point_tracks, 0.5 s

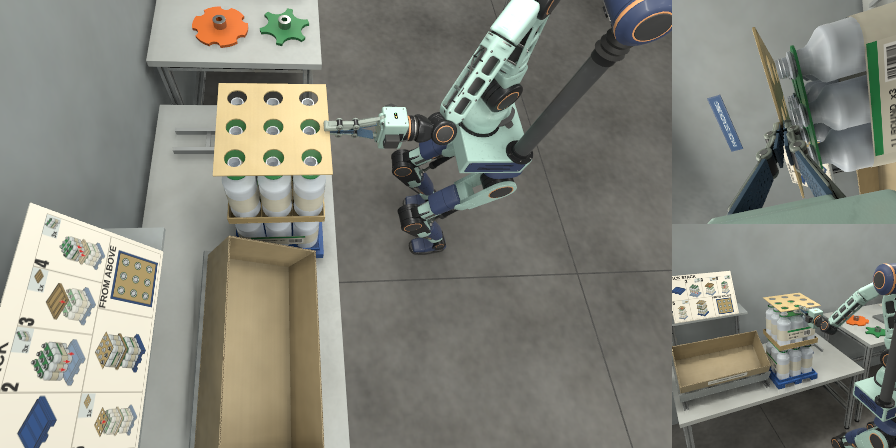R -12 -236 987, -99 2 -12, -10 41 91, 3. Base. Camera 1941, 9 -41 -91
0: (378.1, 127.3, 1.001)
1: (330.7, 124.1, 0.977)
2: (329.9, 129.9, 0.997)
base: (0.000, 0.000, 0.000)

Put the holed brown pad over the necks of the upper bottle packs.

0: (375.7, 135.7, 1.032)
1: (329.7, 133.3, 1.009)
2: (329.1, 138.1, 1.027)
